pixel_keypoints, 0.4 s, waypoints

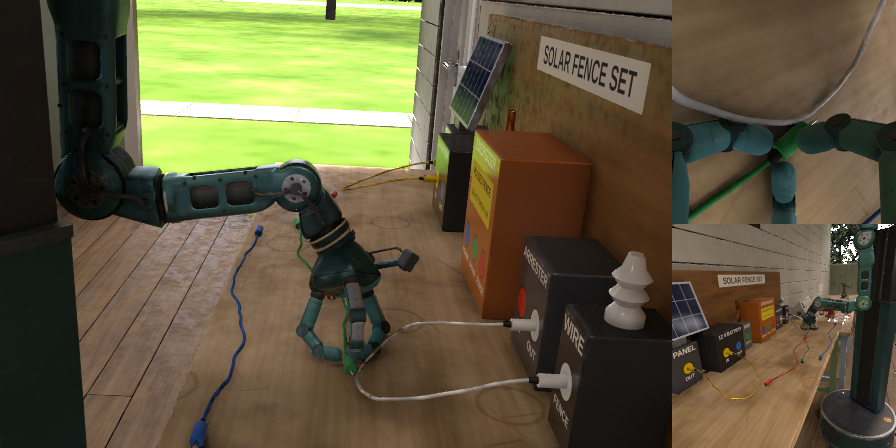R 20 177 928, 8 95 -32, -76 -15 -63, 22, tips 0 -18 136, 17 10 137, -17 10 136. Base. Camera 469, 5 -95 -32

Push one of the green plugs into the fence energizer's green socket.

R506574501522706497505706505t500506500i492496499m506497500 B500500500
